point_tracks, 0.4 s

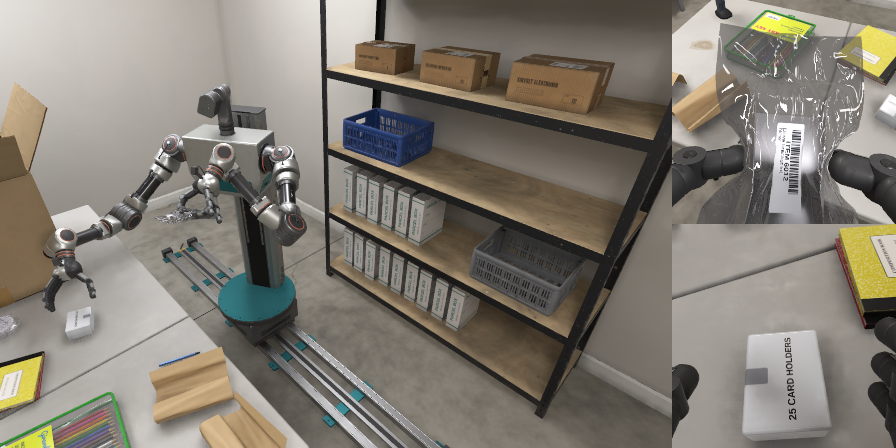R -911 260 1386, 36 87 -35, -90 24 -36, 111, tips 0 -65 145, 23 64 147, 0 64 147, -23 64 147. L -472 -32 1307, -36 86 -36, -88 -20 42, 46, tips 0 35 130, 23 -101 130, 0 -28 131, -23 -102 130. Base. Camera 1803, -1 -85 -53
0: (65.8, 267.2, 1.428)
1: (91.6, 293.0, 1.409)
2: (48.2, 304.6, 1.363)
3: (0.000, -0.065, 0.145)
4: (0.023, 0.064, 0.147)
5: (0.000, 0.064, 0.147)
6: (-0.023, 0.064, 0.147)
10: (207.2, 182.7, 1.351)
11: (182.1, 211.1, 1.321)
12: (196.9, 214.9, 1.293)
13: (0.000, 0.035, 0.130)
14: (0.023, -0.101, 0.130)
15: (0.000, -0.028, 0.131)
16: (-0.023, -0.102, 0.130)
base: (0.000, 0.000, 0.000)

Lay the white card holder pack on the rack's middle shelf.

0: (67.8, 276.0, 1.438)
1: (93.3, 301.4, 1.422)
2: (53.2, 313.1, 1.374)
3: (0.000, -0.060, 0.145)
4: (0.023, 0.060, 0.147)
5: (0.000, 0.060, 0.147)
6: (-0.023, 0.060, 0.147)
10: (207.1, 182.6, 1.351)
11: (182.3, 211.1, 1.320)
12: (196.5, 214.7, 1.294)
13: (0.000, 0.033, 0.130)
14: (0.023, -0.101, 0.131)
15: (0.000, -0.027, 0.130)
